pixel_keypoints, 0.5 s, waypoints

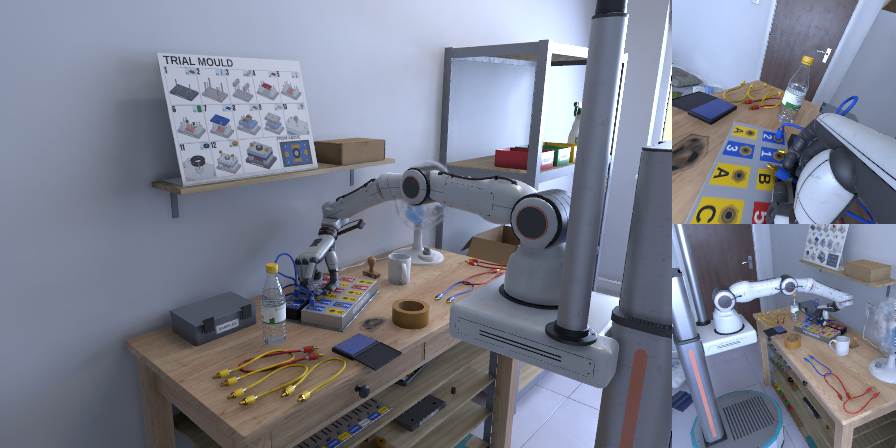R -36 220 1544, 14 99 -6, -65 4 -76, 12, tips 25 43 154, 25 91 157, 8 62 105, -14 57 94, -30 56 85. Base. Camera 641, 0 -97 -25

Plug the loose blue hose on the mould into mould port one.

R482548500490604498485606502t499505501i500495500m500500500r500500500l501500500 B500500500
